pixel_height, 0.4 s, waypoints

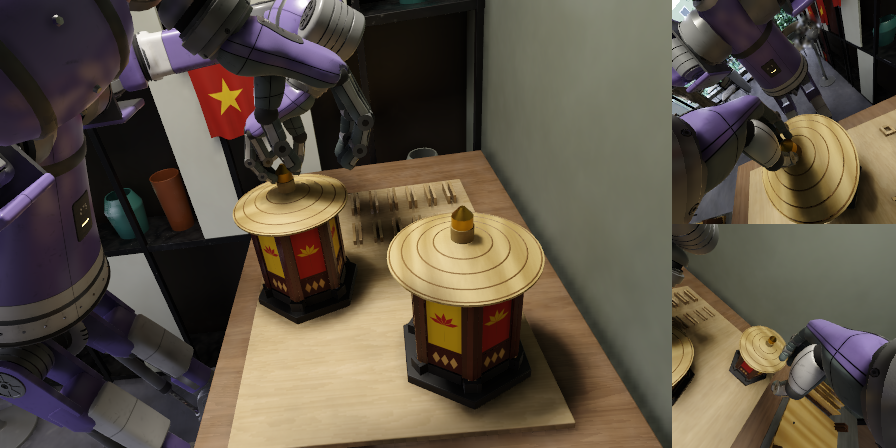R -47 190 426, 0 100 0, 98 0 18, 34, tips 15 22 124, 21 72 125, 4 71 125, -12 72 122. L -130 312 655, 0 100 0, 99 0 13, 21, tips 19 -28 125, 25 -64 126, 6 -64 126, -10 -43 55. Base. Camera 564, -8 54 84, 99 15 0

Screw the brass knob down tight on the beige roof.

R316152375500500500501t500500500m500500500r500500500 L282169253500414499510t497504500i499494500m500494500r500503508 B500500500
